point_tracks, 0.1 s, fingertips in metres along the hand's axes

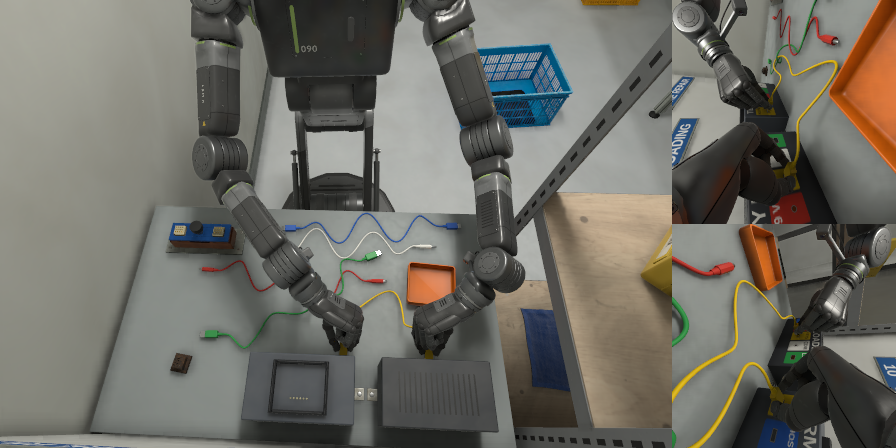R 18 254 813, 3 93 37, 99 1 -10, 5, tips 15 31 125, 17 58 125, 7 45 63, -10 43 55, -22 42 50. L 192 258 806, -2 93 36, 100 3 0, 4, tips 13 -33 124, 16 -60 125, 7 -45 63, -10 -43 56, -22 -42 51. Base. Camera 901, -3 -46 -89
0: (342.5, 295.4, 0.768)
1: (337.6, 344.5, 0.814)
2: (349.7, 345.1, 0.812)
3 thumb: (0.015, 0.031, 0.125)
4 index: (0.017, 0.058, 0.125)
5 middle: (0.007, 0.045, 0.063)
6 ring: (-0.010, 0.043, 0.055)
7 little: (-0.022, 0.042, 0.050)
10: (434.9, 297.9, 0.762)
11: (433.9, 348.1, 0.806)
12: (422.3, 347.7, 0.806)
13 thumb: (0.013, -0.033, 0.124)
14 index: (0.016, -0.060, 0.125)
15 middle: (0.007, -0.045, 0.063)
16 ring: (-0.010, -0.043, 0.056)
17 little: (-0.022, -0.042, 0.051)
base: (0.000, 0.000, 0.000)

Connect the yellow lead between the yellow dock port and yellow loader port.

0: (342.0, 296.6, 0.767)
1: (338.3, 345.8, 0.813)
2: (347.9, 346.2, 0.811)
3 thumb: (0.017, 0.049, 0.120)
4 index: (0.019, 0.042, 0.119)
5 middle: (0.006, 0.045, 0.063)
6 ring: (-0.010, 0.043, 0.056)
7 little: (-0.021, 0.042, 0.051)
10: (435.5, 299.2, 0.760)
11: (433.4, 349.4, 0.804)
12: (423.7, 349.1, 0.804)
13 thumb: (0.014, -0.046, 0.121)
14 index: (0.018, -0.046, 0.120)
